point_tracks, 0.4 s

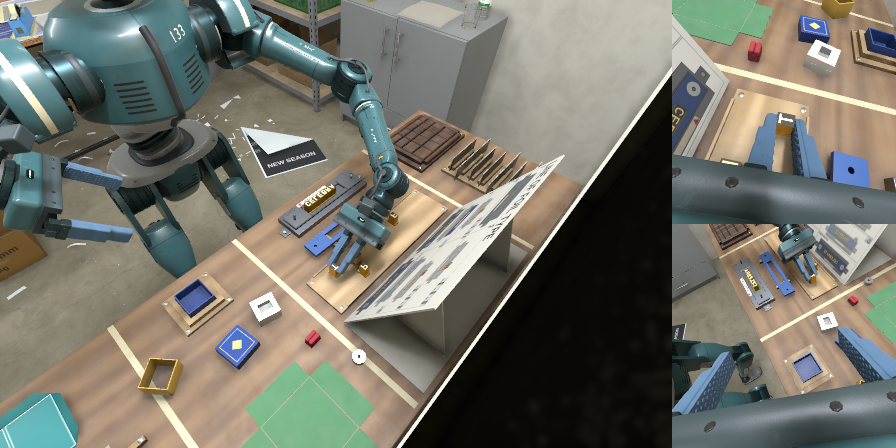R -326 -26 539, 65 18 74, 46 68 -57, 110. L 3 86 765, -54 84 4, -75 -50 43, 17. Base. Camera 1534, 0 -65 -76
0: (9.4, 185.0, 0.451)
1: (110.7, 178.9, 0.577)
2: (120.9, 236.0, 0.502)
10: (367.4, 215.7, 0.761)
11: (330.1, 258.9, 0.773)
12: (343.3, 268.5, 0.757)
base: (0.000, 0.000, 0.000)

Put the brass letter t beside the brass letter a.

0: (9.2, 184.8, 0.451)
1: (110.6, 178.8, 0.577)
2: (120.7, 235.8, 0.502)
10: (367.8, 187.4, 0.764)
11: (333.5, 232.8, 0.773)
12: (340.6, 237.7, 0.764)
